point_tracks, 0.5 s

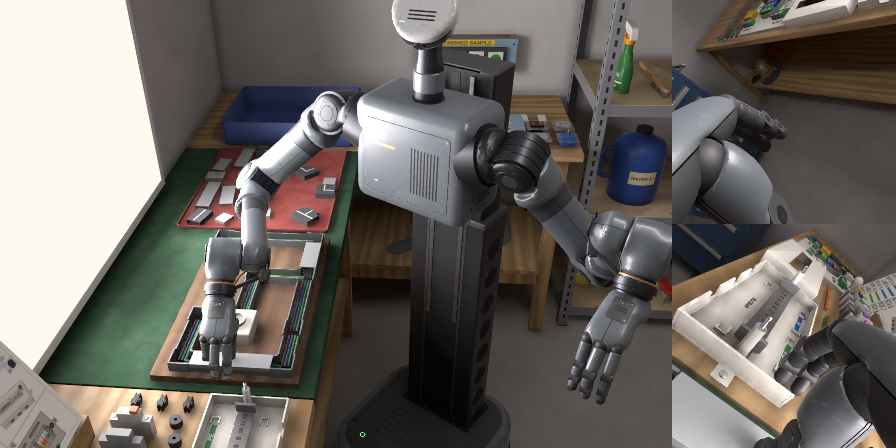R -222 285 1379, 2 91 42, -8 42 -90, 51, tips 17 14 124, 27 81 125, 6 81 125, -13 40 66. L 429 235 1115, 4 84 54, 65 -43 63, 96, tips 17 13 122, 29 -106 123, 6 -107 125, -18 -107 121. Base. Camera 1839, -4 -84 -54
0: (221.2, 312.0, 1.329)
1: (230.4, 351.8, 1.411)
2: (222.5, 372.8, 1.346)
3: (0.017, 0.014, 0.124)
4: (0.027, 0.081, 0.125)
5: (0.006, 0.081, 0.125)
6: (-0.013, 0.040, 0.066)
10: (606.7, 309.2, 1.051)
11: (607.5, 345.9, 1.152)
12: (579.2, 385.6, 1.079)
13: (0.017, 0.013, 0.122)
14: (0.029, -0.106, 0.123)
15: (0.006, -0.107, 0.125)
16: (-0.018, -0.107, 0.121)
base: (0.000, 0.000, 0.000)

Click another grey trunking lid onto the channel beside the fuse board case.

0: (221.1, 309.0, 1.328)
1: (230.2, 349.6, 1.409)
2: (222.0, 370.4, 1.343)
3: (0.017, 0.012, 0.124)
4: (0.026, 0.081, 0.125)
5: (0.006, 0.082, 0.124)
6: (-0.013, 0.041, 0.066)
10: (606.4, 309.0, 1.050)
11: (607.4, 345.8, 1.151)
12: (578.9, 385.5, 1.078)
